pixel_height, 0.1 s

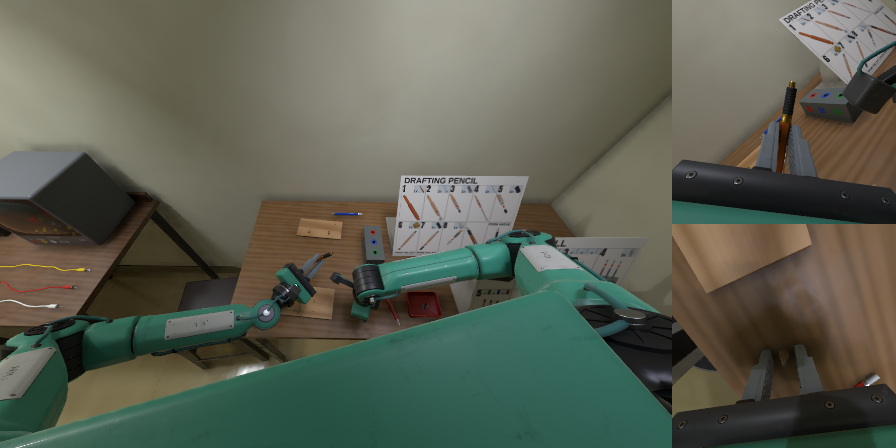R 79 732 231, -1 100 0, 31 0 95, 25. L -55 603 337, 59 9 80, 58 65 -50, 12. Camera 745, 0 78 62, 100 0 0

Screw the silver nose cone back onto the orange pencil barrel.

R360309013500499500475 L317259142500500500488
